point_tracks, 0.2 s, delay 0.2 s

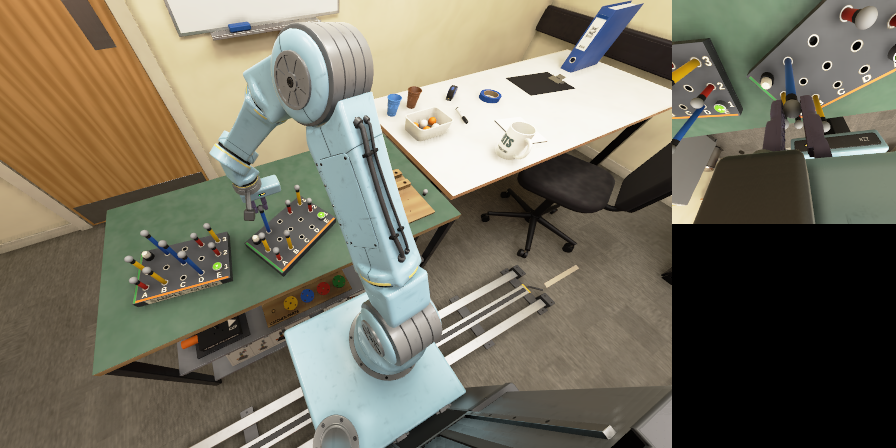R -227 -46 703, -1 57 82, 90 -35 25, 17. Camera 698, 0 -58 -81
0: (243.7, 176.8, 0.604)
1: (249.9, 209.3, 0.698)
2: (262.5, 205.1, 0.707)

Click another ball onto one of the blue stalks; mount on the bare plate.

0: (244.6, 179.1, 0.611)
1: (253.5, 210.1, 0.707)
2: (260.3, 207.8, 0.712)
